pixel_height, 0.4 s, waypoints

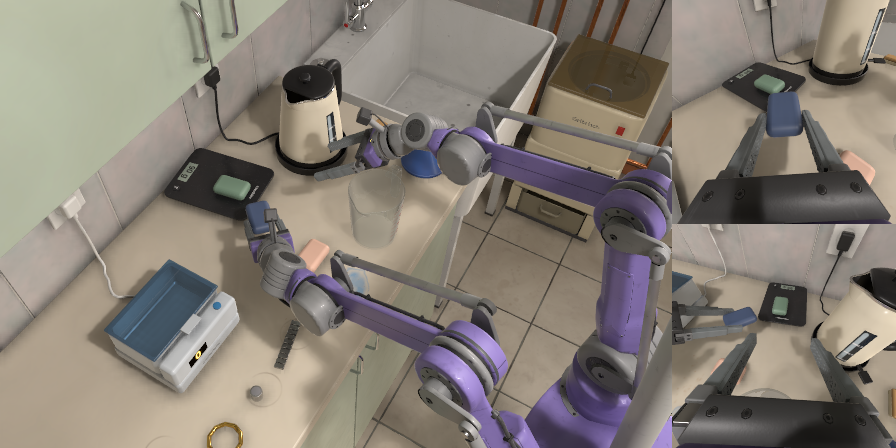R -23 1001 946, -78 58 24, 30 0 95, 80. L -163 1093 854, -26 45 85, 96 0 30, 51. Camera 1180, 0 79 61, 100 1 0

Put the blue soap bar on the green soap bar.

R327160179500500500500 L236181098501476501490
